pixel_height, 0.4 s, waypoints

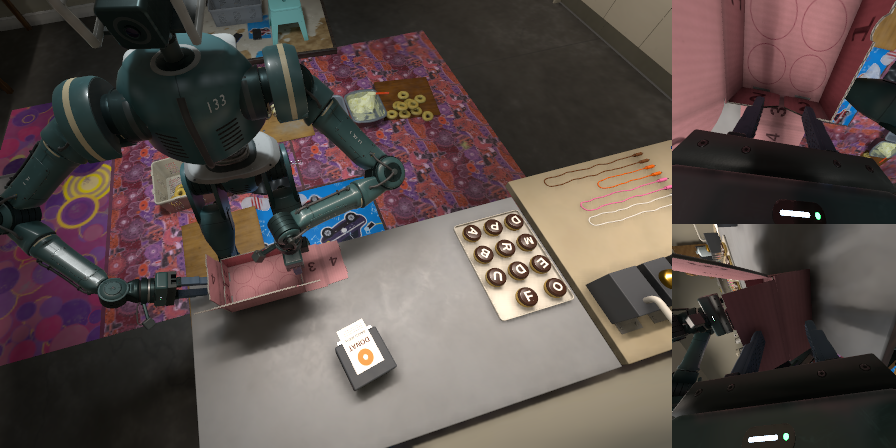R -385 865 278, 85 47 22, -44 88 -19, 57. L -136 875 355, 1 100 0, -26 0 97, 54. Base. Camera 946, -2 88 48, 100 2 0

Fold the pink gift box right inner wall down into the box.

R219283073488503514497 L296262059501500501503 B500500500
